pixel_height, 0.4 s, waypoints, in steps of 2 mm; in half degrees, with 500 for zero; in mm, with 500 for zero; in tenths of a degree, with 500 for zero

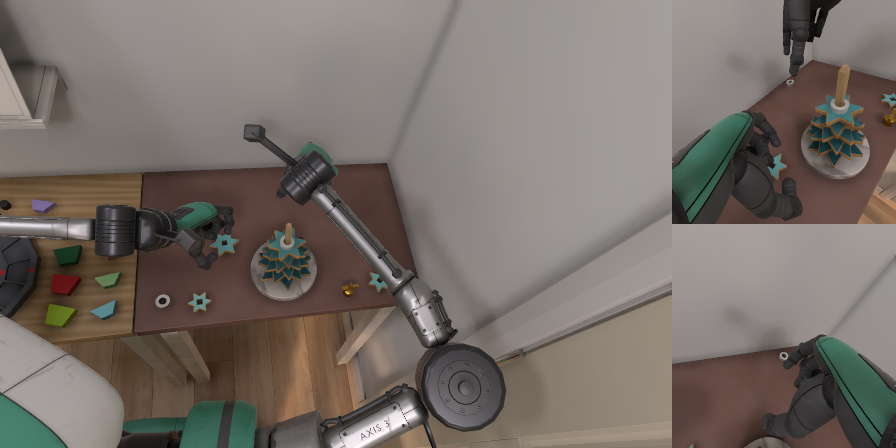R 19 667 478, -28 95 14, 48 1 88, 43, tips 15 7 124, 15 86 125, 6 44 74, -10 40 66, -21 39 59. L -100 724 350, 40 91 -13, -33 0 -95, 26, tips 16 -18 107, 16 -75 107, 7 -43 73, -10 -40 63, -21 -39 59. Base. Camera 1667, 13 86 50, 99 -15 0

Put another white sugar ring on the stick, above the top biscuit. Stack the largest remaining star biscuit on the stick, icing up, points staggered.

R254205460499514498501t500500500i500500500m500500500r500500500l500500500 L178281442500540502501t500500500i500500500m500500501r500500503l500500501 B500500500
